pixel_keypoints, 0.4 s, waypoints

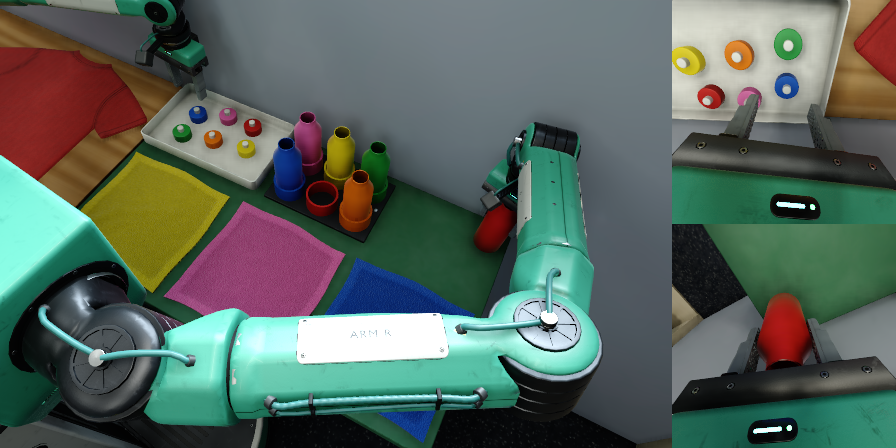R 312 -8 891, -4 51 86, -72 -61 33, 56. L -321 -300 1025, -3 52 86, -83 -50 27, 60. Base. Camera 841, 4 -51 -86

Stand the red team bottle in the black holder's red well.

R674355324664450344631410349 L339225500340283500367306500 B500500500
